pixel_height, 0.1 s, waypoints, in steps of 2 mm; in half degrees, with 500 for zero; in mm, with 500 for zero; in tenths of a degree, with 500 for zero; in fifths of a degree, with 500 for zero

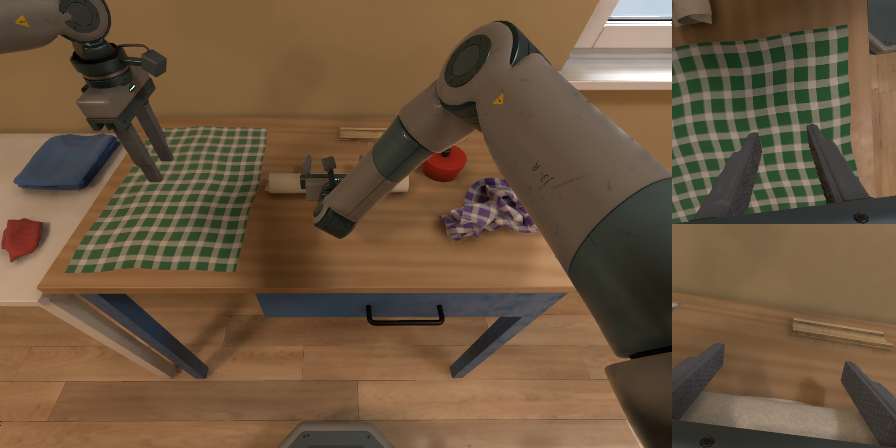R -1 528 646, 0 26 97, 100 0 0, 126. L -337 390 466, 0 100 0, 0 0 -100, 50. Base. Head 0 50. Camera 1409, 0 77 63, 100 0 0

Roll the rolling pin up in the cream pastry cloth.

R334157437499500500500 L159164509499500500500 B500500500 E500501
